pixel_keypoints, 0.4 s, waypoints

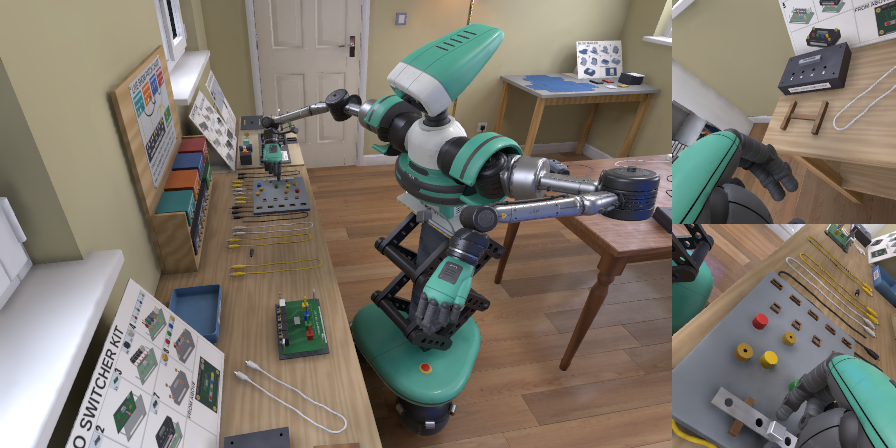R -246 -203 1743, -1 84 54, 17 54 -82, 10, tips 15 29 124, 15 65 125, 6 43 74, -10 40 66, -21 39 60. L 192 192 820, -2 84 54, 61 -42 68, 22, tips 15 -28 124, 24 -65 125, 7 -65 125, -10 -40 66, -21 -39 59. Base. Camera 805, 1 -84 -54

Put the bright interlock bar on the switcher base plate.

R440388500442426497442429503t500504500i500494500m500500500r500500500l500500500 L603571500597633497590649502t500500500i500501500l500500500 B500500500
